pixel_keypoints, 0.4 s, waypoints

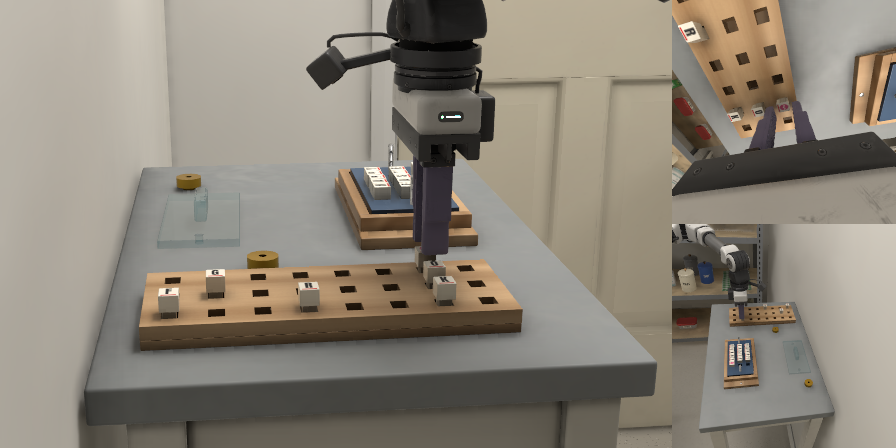R 76 7 839, 0 95 30, -13 -30 95, 24. Base. Camera 1168, 0 -95 -30

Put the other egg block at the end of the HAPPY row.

R597307503595531517590519490 B500500500
